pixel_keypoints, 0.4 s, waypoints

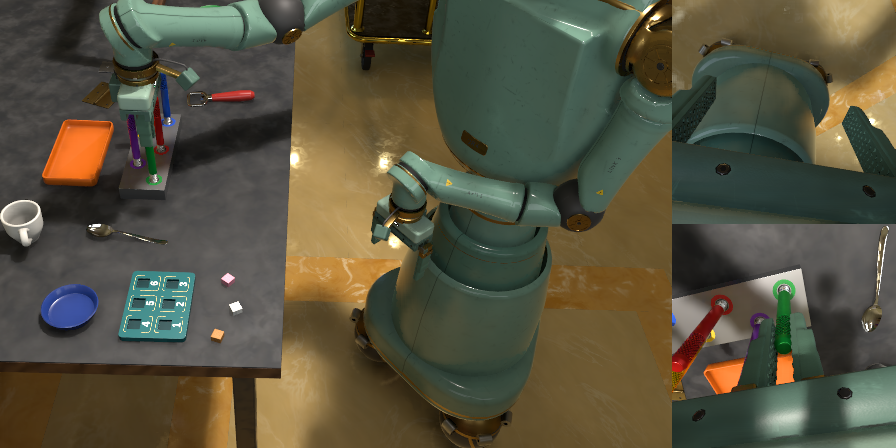R -320 -150 1211, -7 69 72, 2 72 -69, 13. L 121 62 1415, -7 70 72, -65 -58 50, 110. Camera 1712, 7 -69 -72

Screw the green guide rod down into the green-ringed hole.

R303278500317364494306369506 L568481500
